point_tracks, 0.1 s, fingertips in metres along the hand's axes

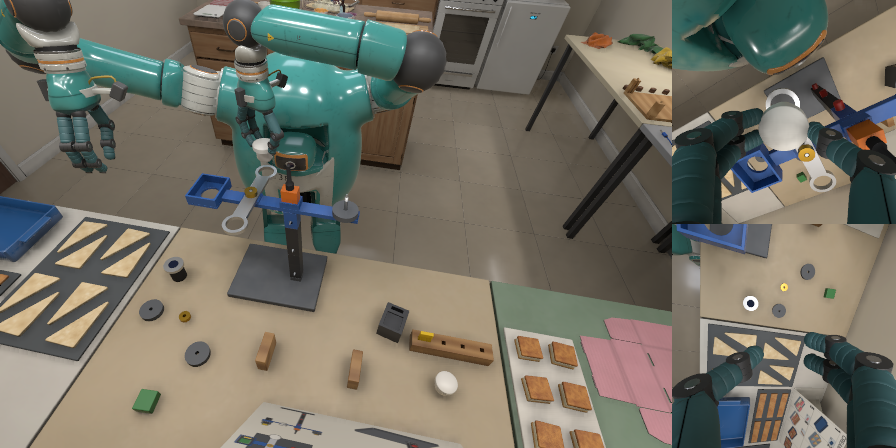R -425 -119 605, -2 82 56, 9 56 -82, 38, tips 0 -28 145, 12 27 147, -12 27 147. L -161 -179 737, -3 68 73, 74 51 -44, 39, tips 0 29 145, 12 -27 147, -12 -26 146. Base. Camera 805, 4 -68 -73
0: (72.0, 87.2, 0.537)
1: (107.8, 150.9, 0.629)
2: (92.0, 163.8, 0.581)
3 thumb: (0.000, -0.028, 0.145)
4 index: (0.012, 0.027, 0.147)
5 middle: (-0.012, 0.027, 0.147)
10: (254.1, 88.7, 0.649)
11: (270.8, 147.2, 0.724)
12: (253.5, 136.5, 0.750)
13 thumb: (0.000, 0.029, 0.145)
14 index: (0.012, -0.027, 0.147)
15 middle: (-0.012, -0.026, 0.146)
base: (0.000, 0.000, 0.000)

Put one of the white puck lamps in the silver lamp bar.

0: (72.5, 87.4, 0.538)
1: (108.3, 150.9, 0.630)
2: (92.4, 164.1, 0.581)
3 thumb: (0.000, -0.028, 0.146)
5 middle: (-0.012, 0.027, 0.146)
10: (253.7, 97.8, 0.662)
11: (267.3, 153.0, 0.740)
12: (254.6, 144.9, 0.759)
13 thumb: (0.000, 0.013, 0.141)
14 index: (0.012, -0.014, 0.143)
15 middle: (-0.012, -0.014, 0.143)
